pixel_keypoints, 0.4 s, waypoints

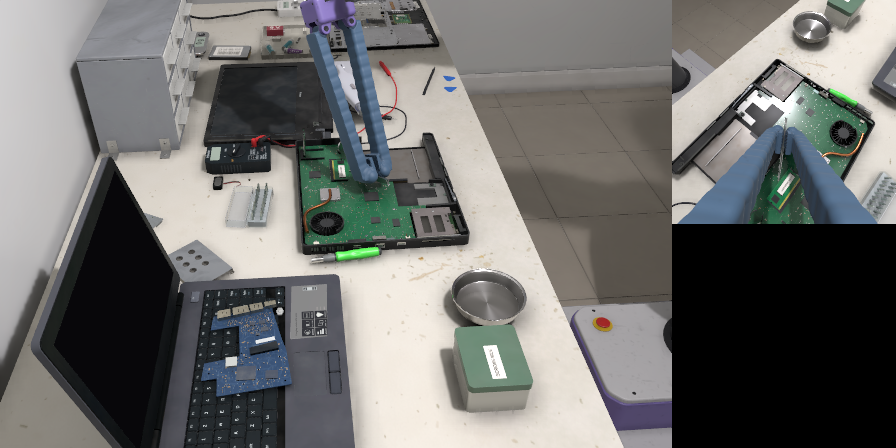R 64 -103 1238, 27 92 28, -81 38 -44, 2. Camera 748, -2 -78 -62

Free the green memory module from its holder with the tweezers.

R515319500536412499528416501
